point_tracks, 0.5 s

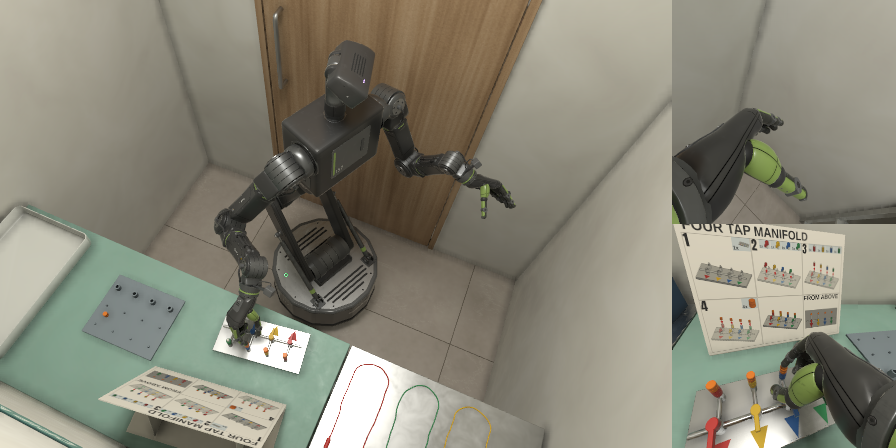R -253 339 1472, 27 80 53, -76 52 -39, 18, tips 15 23 124, 14 70 125, 6 44 74, -10 41 66, -21 39 59. L 533 -46 1620, 32 95 3, -89 31 -32, 96, tips 15 12 123, 21 -106 124, 4 -106 125, -13 -107 122, -28 -104 102. Base. Camera 1542, 3 -50 -86
0: (235.3, 307.9, 1.408)
1: (255.7, 332.6, 1.479)
2: (245.1, 340.4, 1.464)
3: (0.015, 0.023, 0.124)
4: (0.014, 0.070, 0.125)
5: (0.006, 0.044, 0.074)
6: (-0.010, 0.041, 0.066)
7: (-0.021, 0.039, 0.059)
10: (485.7, 174.2, 1.616)
11: (483.0, 214.3, 1.601)
12: (510.8, 203.6, 1.639)
13: (0.015, 0.012, 0.123)
14: (0.021, -0.106, 0.124)
15: (0.004, -0.106, 0.125)
16: (-0.013, -0.107, 0.122)
17: (-0.028, -0.104, 0.102)
base: (0.000, 0.000, 0.000)

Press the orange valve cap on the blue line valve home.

0: (233.2, 309.1, 1.404)
1: (254.6, 332.3, 1.478)
2: (244.6, 339.9, 1.465)
3: (0.015, 0.024, 0.124)
4: (0.013, 0.065, 0.125)
5: (0.006, 0.044, 0.075)
6: (-0.010, 0.040, 0.066)
10: (485.8, 175.2, 1.615)
11: (483.0, 215.4, 1.600)
12: (510.8, 204.6, 1.637)
